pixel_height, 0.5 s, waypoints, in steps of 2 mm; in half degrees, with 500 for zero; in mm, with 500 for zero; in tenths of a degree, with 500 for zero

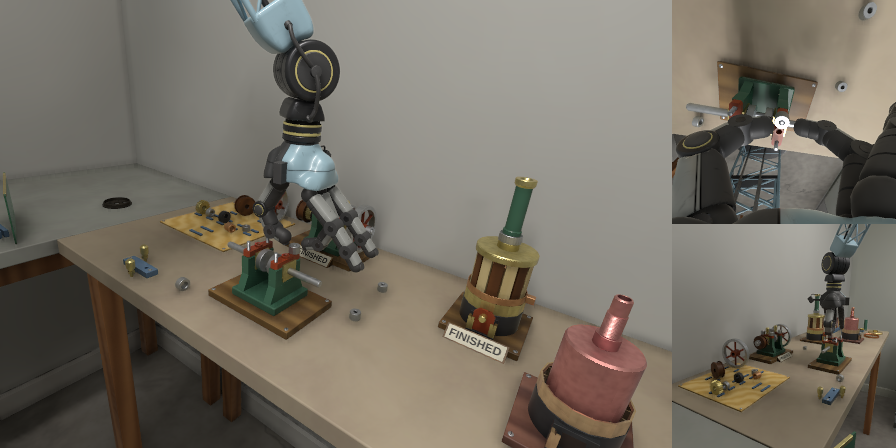R -44 274 594, 0 100 -1, 90 0 -44, 23, tips 0 -24 158, 30 125 156, 0 22 160, -30 125 157. Base. Camera 1253, 3 36 93, 100 -9 0

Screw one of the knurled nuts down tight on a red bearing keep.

R296243489499383507499t500500500i500501500m500500500r500499501 B500500500
